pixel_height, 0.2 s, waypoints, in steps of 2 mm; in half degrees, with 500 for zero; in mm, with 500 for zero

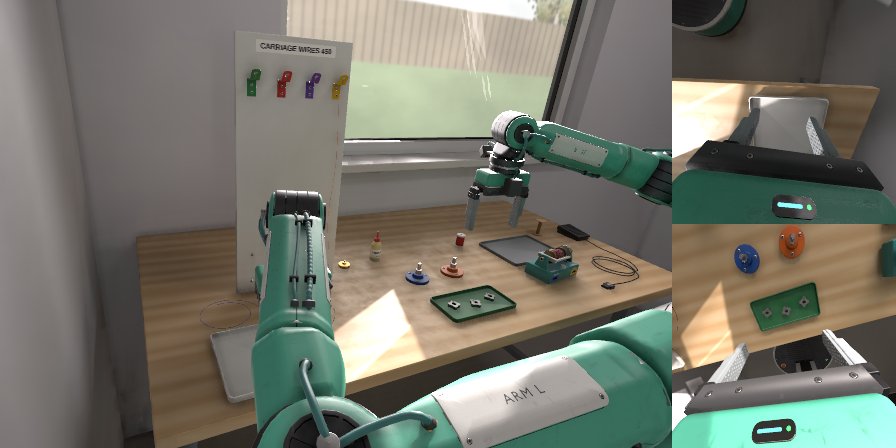R 380 324 868, 0 100 0, 94 0 33, 110. L -39 429 560, 0 100 0, -95 0 -31, 70. Camera 1326, 3 38 92, 100 -8 0

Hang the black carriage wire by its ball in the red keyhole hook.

R491222501500500500500 L299326441500509500460
